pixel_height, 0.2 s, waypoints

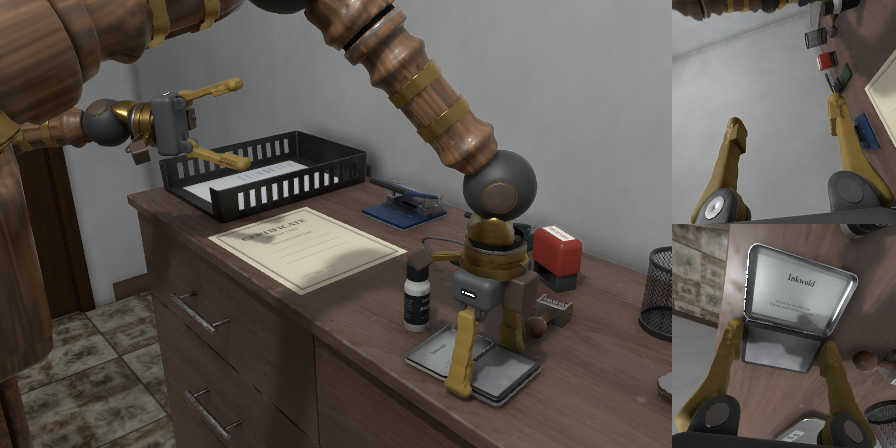R 156 424 600, 0 100 0, 71 0 70, 93. L -149 214 891, 97 -1 -25, 1 100 0, 100. Camera 442, -1 38 92, 100 3 0

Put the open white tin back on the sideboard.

R485363015500500500487 L236125228500500500500
